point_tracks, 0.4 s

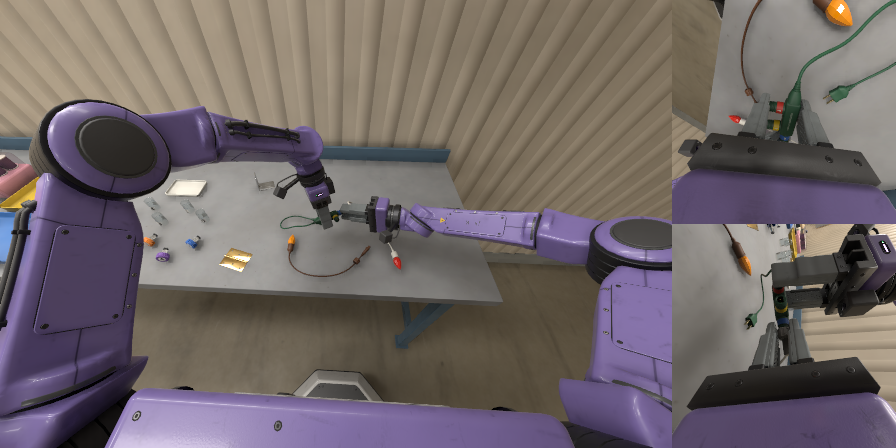R 28 -35 650, -93 -12 35, -18 -68 -71, 17. L -32 -13 636, 21 77 61, -31 -54 78, 39. Camera 591, 0 -63 -78
0: (386.6, 215.4, 0.609)
1: (345.7, 215.3, 0.663)
2: (343.9, 206.1, 0.637)
10: (312.4, 181.2, 0.563)
11: (321.2, 213.1, 0.659)
12: (326.8, 224.0, 0.613)

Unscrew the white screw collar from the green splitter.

0: (385.6, 221.9, 0.635)
1: (344.8, 215.0, 0.676)
2: (345.0, 207.2, 0.629)
10: (312.2, 180.7, 0.562)
11: (321.9, 213.3, 0.655)
12: (326.6, 222.4, 0.616)
